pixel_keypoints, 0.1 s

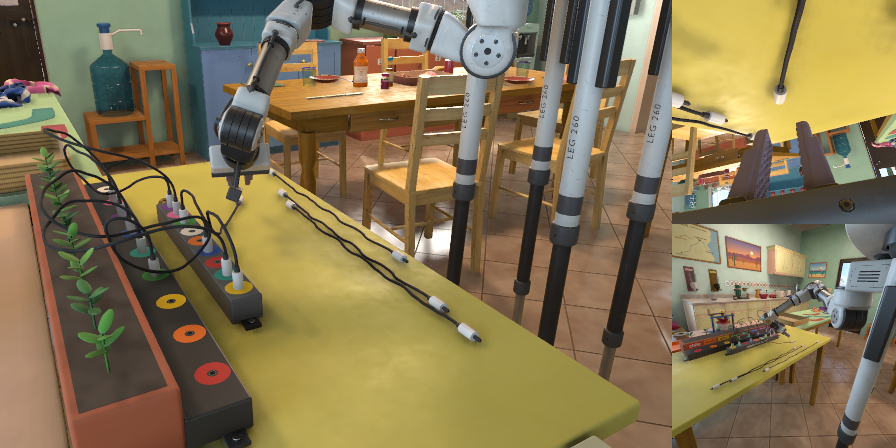R -202 -93 1161, -18 31 93, -97 9 -22, 23. Base. Camera 434, 1 -92 -38

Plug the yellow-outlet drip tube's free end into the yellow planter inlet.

R404398505412433505392435505
